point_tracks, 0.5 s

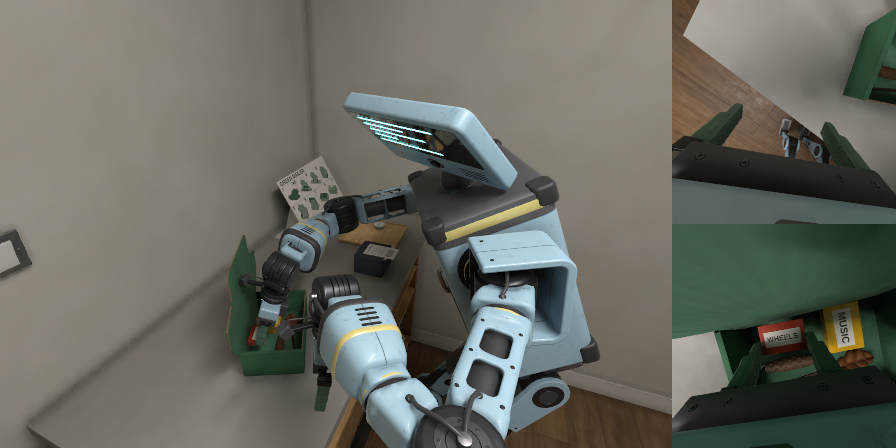R -198 287 967, -32 85 42, -2 -45 89, 59. L -30 309 725, -14 89 43, -2 -44 90, 110. Base. Camera 754, -2 -90 -44
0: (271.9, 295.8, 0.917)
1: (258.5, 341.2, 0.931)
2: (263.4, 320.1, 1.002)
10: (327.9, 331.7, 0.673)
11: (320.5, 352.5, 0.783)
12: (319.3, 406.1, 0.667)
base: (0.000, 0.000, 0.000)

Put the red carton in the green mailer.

0: (274.3, 311.6, 0.939)
1: (261.5, 354.0, 0.959)
2: (265.4, 335.4, 1.020)
10: (327.9, 331.7, 0.673)
11: (320.5, 352.5, 0.783)
12: (319.3, 406.1, 0.666)
